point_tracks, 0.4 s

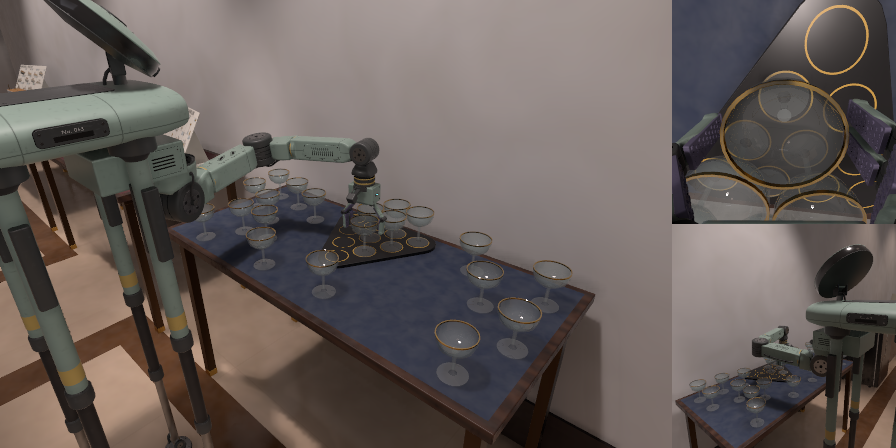R 89 12 1369, 3 90 44, -83 -23 52, 106. Base. Camera 714, -3 -90 -44
0: (363.5, 191.1, 1.316)
1: (381.2, 231.6, 1.336)
2: (346.4, 222.1, 1.401)
base: (0.000, 0.000, 0.000)

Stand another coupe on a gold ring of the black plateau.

0: (362.4, 173.5, 1.295)
1: (380.5, 214.8, 1.315)
2: (345.3, 206.1, 1.381)
